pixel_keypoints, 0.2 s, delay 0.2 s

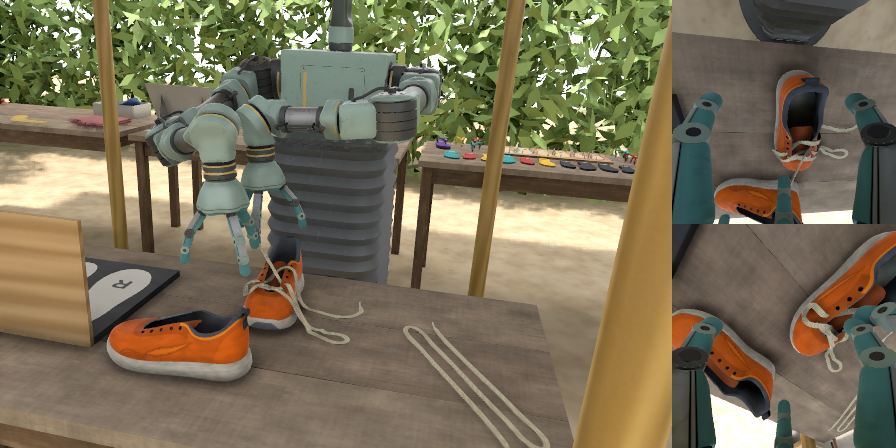R -205 60 1039, 3 95 30, 100 -4 1, 142, tips 0 -82 146, 69 41 147, -71 41 147. L -152 8 1197, 4 95 30, 93 -14 34, 142, tips 0 82 146, 71 -41 147, -70 -41 147. Base. Camera 535, 5 -95 -32

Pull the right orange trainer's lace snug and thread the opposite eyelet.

R364436512329528515412526510t500500500i520506490m500500500 L409410505448485502376496506t500501500i500500500m486491491 B500500500
